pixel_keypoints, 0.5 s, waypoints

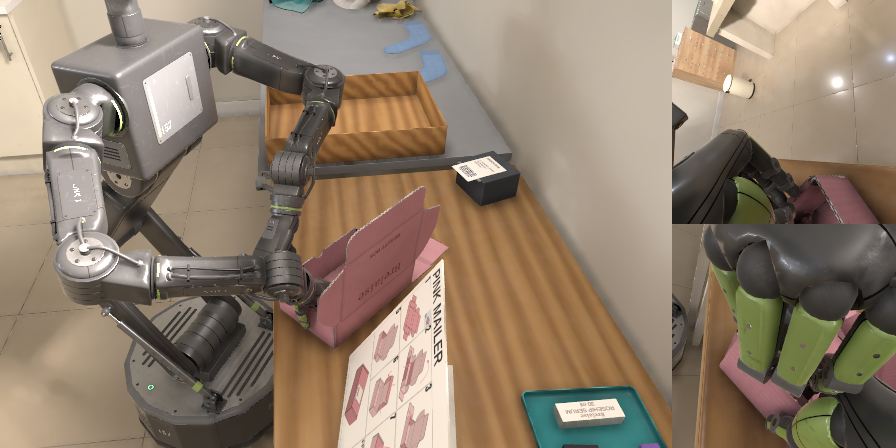R -52 192 1092, -2 84 55, 50 -47 73, 2, tips 20 43 125, 21 62 125, 4 58 124, -13 55 121, -28 58 109. L -97 115 1090, 36 83 42, 69 -54 49, 1, tips 10 -34 121, 22 -50 126, 3 -50 125, -12 -51 122, -27 -53 109. Base. Camera 1639, -3 -78 -62

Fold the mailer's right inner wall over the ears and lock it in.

R473577504470652505474645501t495518492i500490497m500496499r500499500l500500500 L426516506454587505448593508t503498500i499504499m501503499r500504500l500504500 B500500500
